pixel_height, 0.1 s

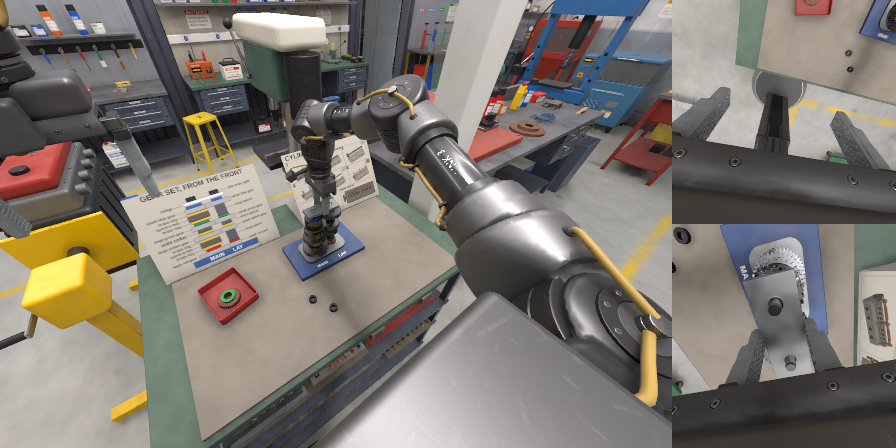R -48 498 617, 0 100 0, -55 0 84, 43. L -277 169 216, 0 100 0, 82 0 57, 110. Base. Head -35 43. Camera 724, 0 68 73, 100 0 0

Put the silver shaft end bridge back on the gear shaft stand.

R320207221500500500490 L087202555 B500500500
